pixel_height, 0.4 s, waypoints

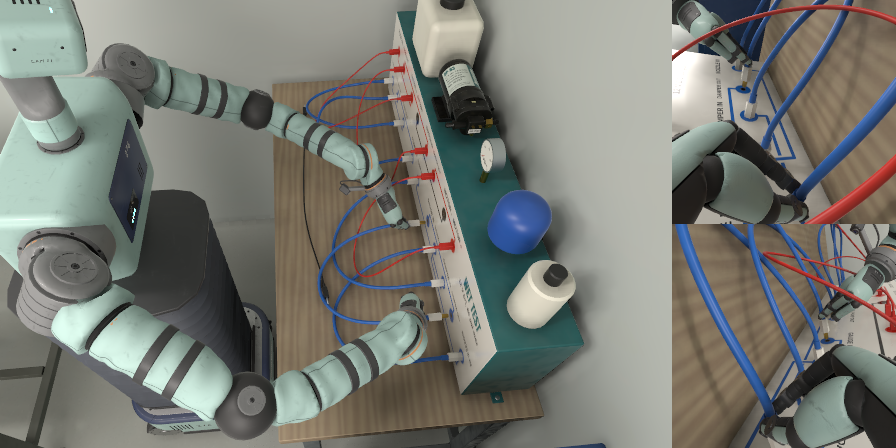R 187 931 400, 53 85 5, -10 0 100, 0, tips 13 31 105, 13 49 106, 5 38 53. L 167 934 646, 52 84 17, -31 1 95, 1, tips 9 -27 106, 14 -45 106, 5 -36 57. Base. Camera 1011, 0 82 57, 100 0 0

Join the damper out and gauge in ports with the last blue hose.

R426316080500501499500t501512496i502487495m500499501 L407223077500497500499t504490498i500508498m500500500 B500500500
